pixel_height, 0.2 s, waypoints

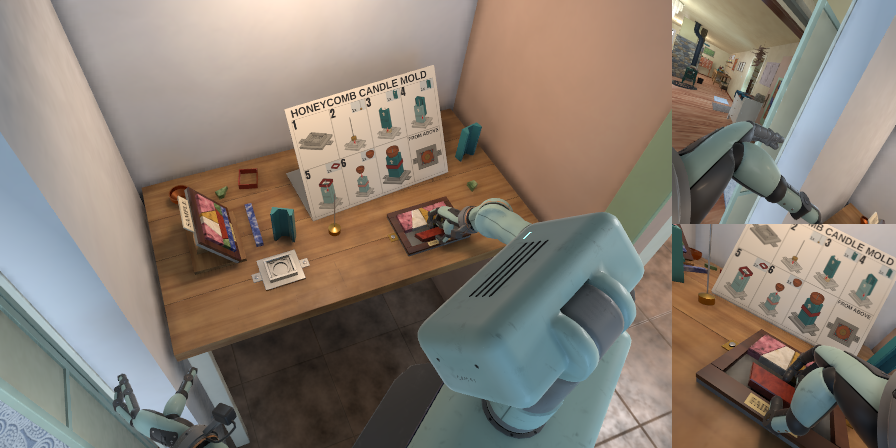R 250 1063 796, -35 93 -8, -34 -5 94, 14, tips 14 20 91, 15 55 91, 5 38 53. L -264 749 292, -21 28 94, 98 12 19, 81, tips 13 10 103, 18 -89 104, 3 -89 105. Base. Camera 1077, 0 79 61, 100 0 0

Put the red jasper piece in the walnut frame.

R432233012499500500505t499497500i499504501m500500500 L157376329 B500500500
